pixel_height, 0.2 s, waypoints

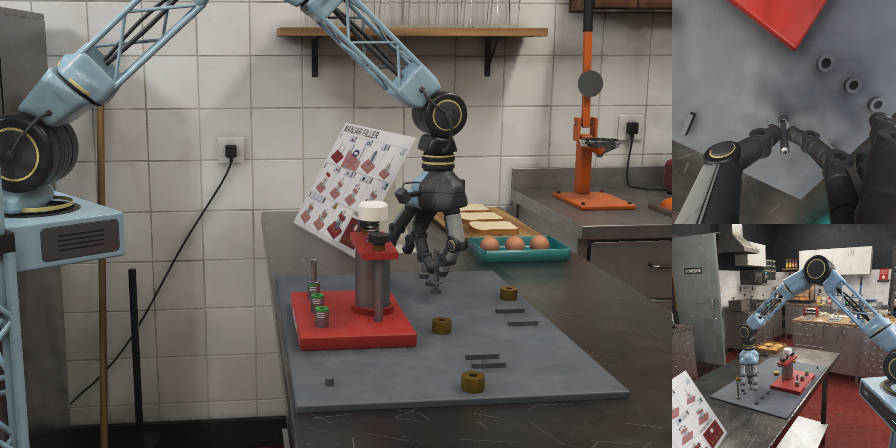R 187 395 1578, 1 100 0, -60 0 80, 5, tips 0 -15 176, 30 113 166, 0 13 178, -30 113 166. Base. Camera 465, 0 20 98, 100 0 0

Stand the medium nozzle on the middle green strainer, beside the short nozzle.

R435243107500500500495t500508497i500492505m500485494r500492505 B500500500
